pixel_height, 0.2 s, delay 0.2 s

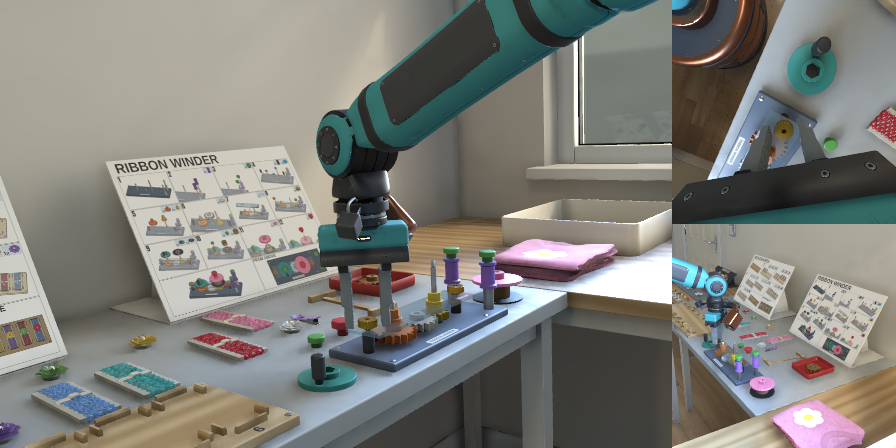R 26 252 872, 0 100 0, -100 0 -2, 35. Camera 311, -1 15 99, 100 6 0

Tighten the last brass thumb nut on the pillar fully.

R367316059500388501500
